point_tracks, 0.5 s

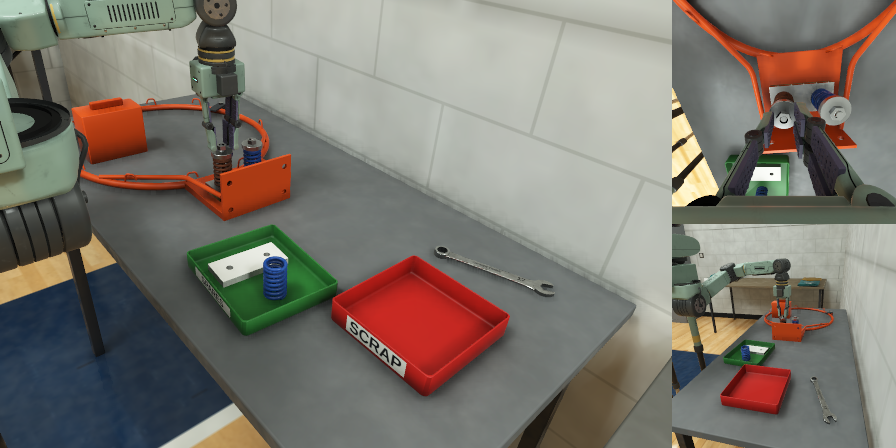R -220 -163 974, -7 84 54, 80 -28 54, 25. Base. Camera 536, 7 -84 -54
0: (216.8, 75.9, 0.910)
1: (209.4, 140.4, 0.962)
2: (231.1, 136.0, 0.986)
base: (0.000, 0.000, 0.000)

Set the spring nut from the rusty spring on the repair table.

0: (216.9, 76.3, 0.910)
1: (211.1, 135.6, 0.983)
2: (229.7, 141.5, 0.966)
